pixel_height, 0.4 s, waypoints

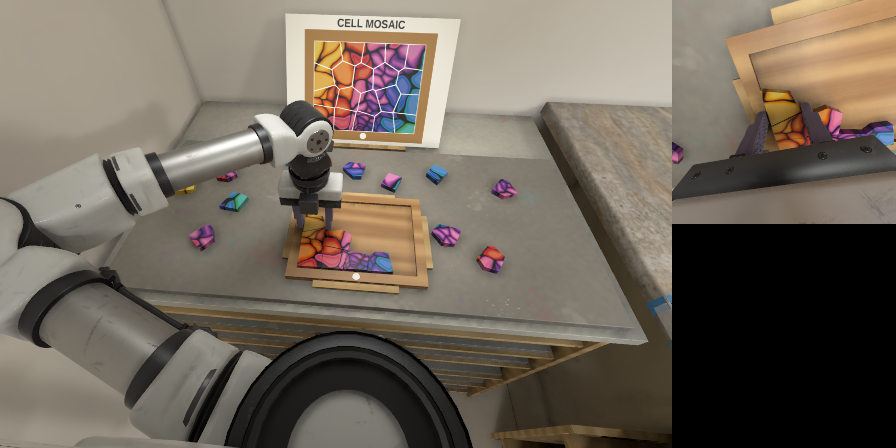R -44 495 378, 0 100 0, 100 0 -7, 48. Base. Head 5 53. Camera 547, 0 80 60, 100 0 0

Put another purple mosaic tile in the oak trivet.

R315216067500500500517 B500500500 E499500
